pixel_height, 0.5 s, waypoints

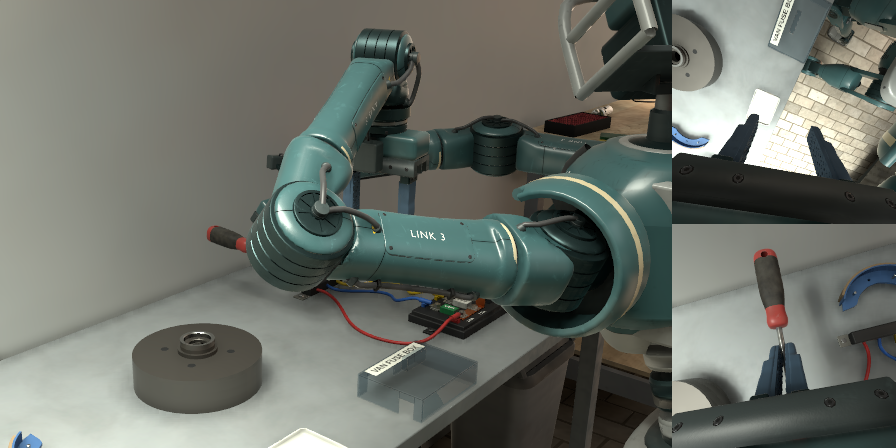R -113 522 1438, -42 82 38, 66 -1 75, 6. L 60 342 1043, 0 100 0, 88 0 -48, 60. Base. Camera 652, 1 31 95, 100 -2 0

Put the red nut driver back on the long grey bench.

R264248130500500500494 L377223310500500500500 B500509500
